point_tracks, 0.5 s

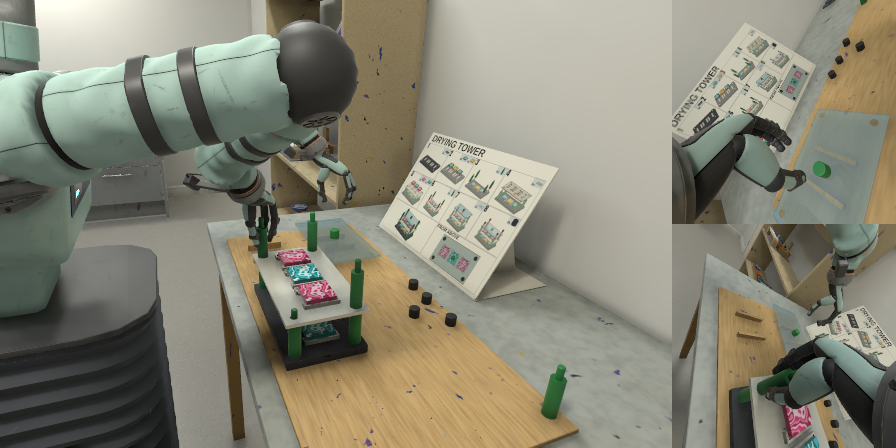R -140 26 796, -1 93 37, 43 -33 84, 17, tips 13 24 105, 20 52 106, 5 53 106. L -3 -61 1018, -2 93 37, -99 -6 8, 37, tips 13 -15 104, 20 -64 105, 5 -64 105. Base. Camera 450, 3 -93 -37
0: (257.5, 174.9, 0.751)
1: (255.3, 240.1, 0.780)
2: (266.5, 233.2, 0.811)
3: (0.013, 0.024, 0.105)
4: (0.020, 0.052, 0.106)
5: (0.005, 0.053, 0.106)
10: (335.2, 148.3, 0.974)
11: (322.3, 197.0, 1.021)
12: (345.6, 198.3, 1.016)
13: (0.013, -0.015, 0.104)
14: (0.020, -0.064, 0.105)
15: (0.005, -0.064, 0.105)
base: (0.000, 0.000, 0.000)

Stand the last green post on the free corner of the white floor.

0: (259.1, 154.5, 0.735)
1: (254.2, 223.2, 0.758)
2: (270.5, 214.4, 0.801)
3: (0.013, 0.018, 0.105)
4: (0.020, 0.061, 0.106)
5: (0.005, 0.062, 0.105)
13: (0.013, -0.014, 0.104)
14: (0.020, -0.063, 0.105)
